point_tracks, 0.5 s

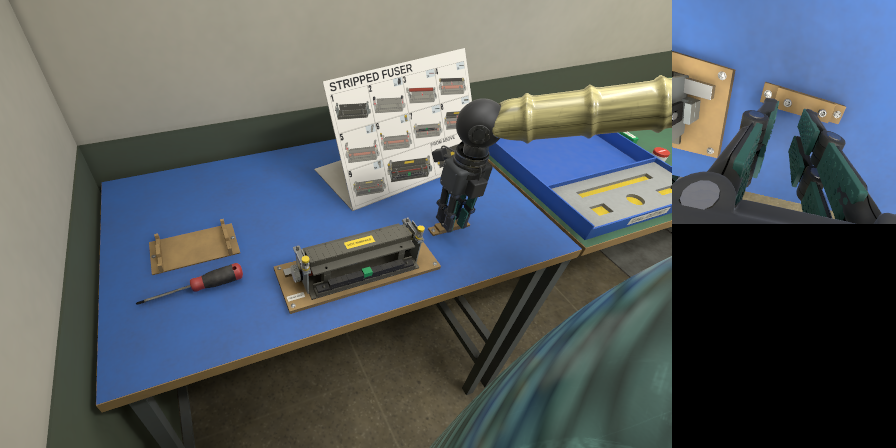R 255 -15 913, -3 72 69, 93 -23 28, 24. Base. Camera 671, 3 -72 -69
0: (464.9, 172.0, 0.830)
1: (443.0, 218.4, 0.907)
2: (459.9, 213.9, 0.919)
base: (0.000, 0.000, 0.000)

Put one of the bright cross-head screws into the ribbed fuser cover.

0: (461.1, 181.9, 0.847)
1: (439.8, 226.6, 0.923)
2: (456.5, 222.1, 0.936)
